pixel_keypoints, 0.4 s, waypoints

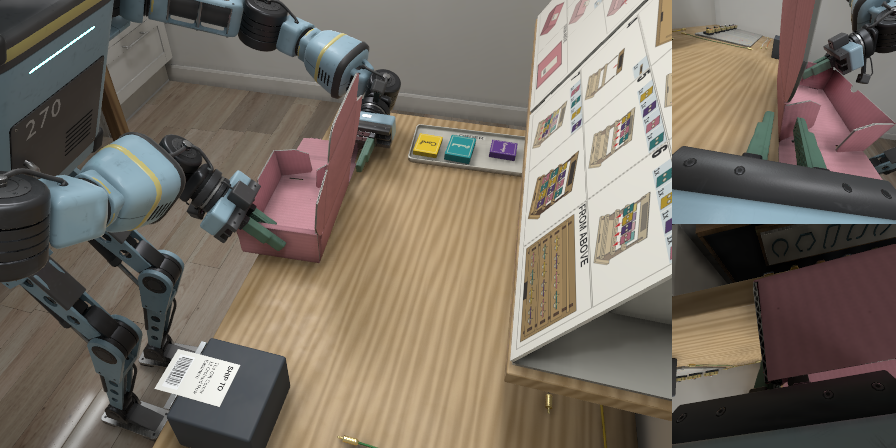R -96 26 911, 77 57 28, 24 -67 70, 9. L 29 -118 1050, -33 79 -52, -94 -21 27, 26. Base. Camera 682, -3 -73 -69

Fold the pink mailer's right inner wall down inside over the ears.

R383459500440528504444516497 L523300481497370498505371499 B500500500
